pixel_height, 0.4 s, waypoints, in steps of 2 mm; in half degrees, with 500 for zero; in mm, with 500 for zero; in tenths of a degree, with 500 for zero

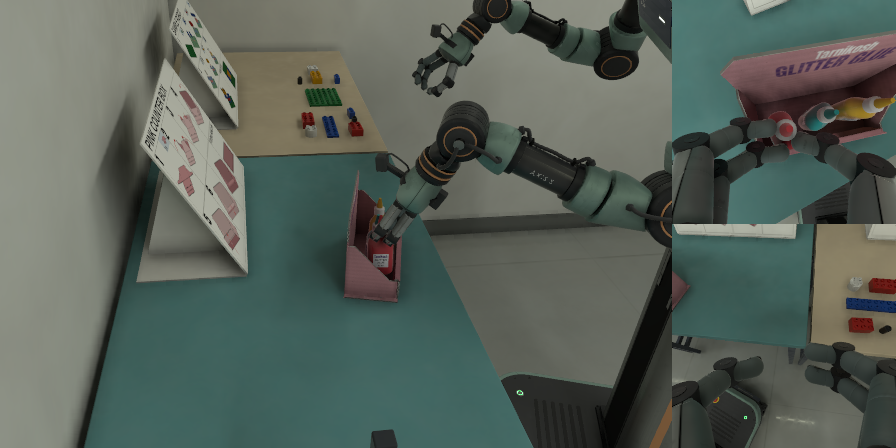R 218 499 1381, -59 78 -19, -30 1 95, 36, tips 0 -27 129, 12 26 131, -12 26 130. L 98 568 872, -42 89 18, 36 -2 93, 6, tips 0 15 130, 12 -14 131, -12 -2 129. Base. Camera 1525, 2 53 85, 100 -3 0

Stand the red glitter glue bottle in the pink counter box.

R422089513500500500501t500500500i500500500m500499500 L380247464500501501494t500495497i500507497m500500500
